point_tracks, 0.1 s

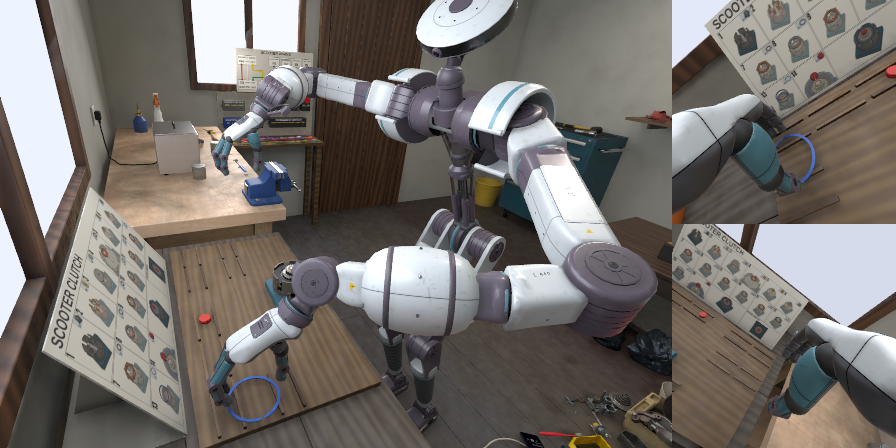R -299 -178 1139, -8 90 43, -84 17 -51, 80, tips 21 8 153, 30 108 155, 6 108 154. L -158 302 693, -8 90 43, 89 -13 43, 86, tips 21 -4 153, 30 -111 154, 5 -111 154. Base. Camera 647, 8 -90 -44
0: (238.8, 128.0, 1.087)
1: (255.3, 165.2, 1.164)
2: (224.3, 168.0, 1.113)
3: (0.021, 0.008, 0.153)
4: (0.030, 0.108, 0.155)
5: (0.006, 0.108, 0.154)
10: (251.1, 332.8, 0.641)
11: (279.1, 372.1, 0.716)
12: (224.2, 389.7, 0.670)
13: (0.021, -0.004, 0.153)
14: (0.030, -0.111, 0.154)
15: (0.005, -0.111, 0.154)
base: (0.000, 0.000, 0.000)

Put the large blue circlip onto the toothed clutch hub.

0: (238.9, 128.0, 1.087)
1: (255.4, 165.2, 1.164)
2: (224.3, 168.0, 1.113)
3: (0.021, 0.007, 0.153)
4: (0.030, 0.109, 0.155)
10: (251.5, 338.7, 0.647)
11: (279.1, 377.2, 0.722)
12: (224.5, 394.9, 0.676)
